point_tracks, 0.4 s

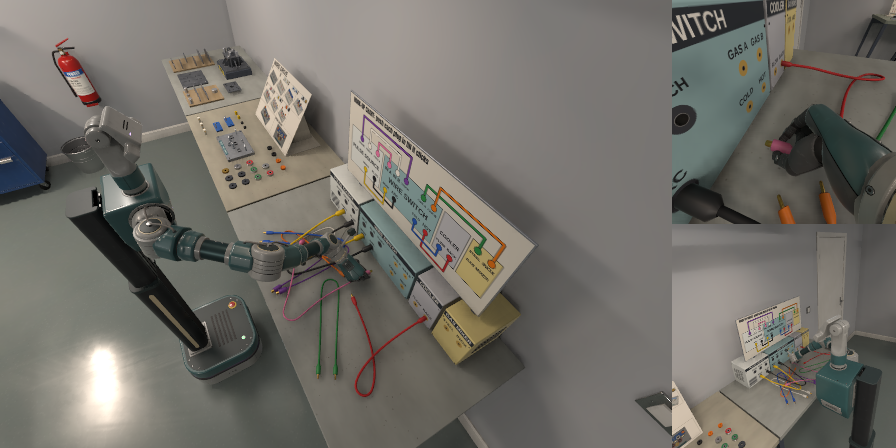R 124 202 1277, 51 35 79, 47 65 -59, 6, tips 16 31 124, 16 60 125, 7 45 63, -10 42 56, -22 41 51. Base. Camera 1979, 1 -65 -76
0: (351.5, 265.2, 1.183)
1: (363.5, 270.0, 1.285)
2: (366.8, 274.7, 1.270)
3: (0.016, 0.031, 0.124)
4: (0.016, 0.060, 0.125)
5: (0.007, 0.045, 0.063)
6: (-0.010, 0.042, 0.056)
7: (-0.022, 0.041, 0.051)
base: (0.000, 0.000, 0.000)

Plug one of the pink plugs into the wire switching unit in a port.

0: (346.7, 258.4, 1.104)
1: (360.8, 258.8, 1.209)
2: (364.0, 262.4, 1.198)
3: (0.018, 0.056, 0.115)
4: (0.021, 0.037, 0.115)
6: (-0.011, 0.044, 0.056)
7: (-0.022, 0.042, 0.051)
